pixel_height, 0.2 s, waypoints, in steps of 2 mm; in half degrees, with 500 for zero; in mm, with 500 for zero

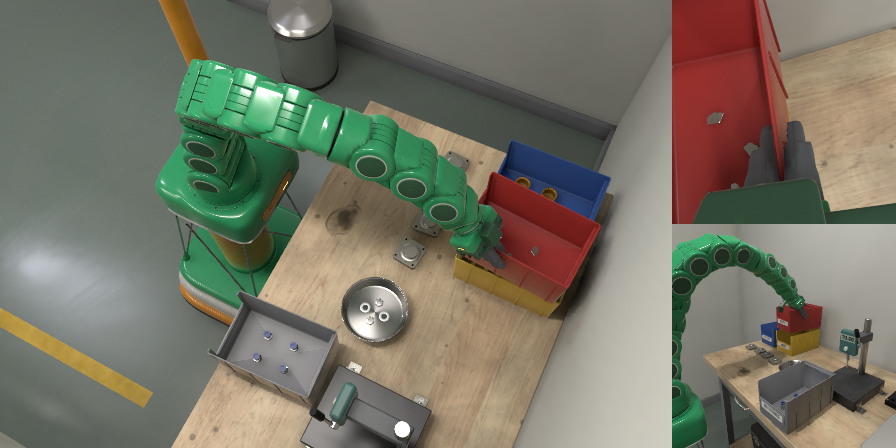R 226 1290 475, 53 79 -31, -54 4 -84, 7. Camera 2417, -7 91 40, 100 8 0

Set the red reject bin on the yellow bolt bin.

R498258559501501499493
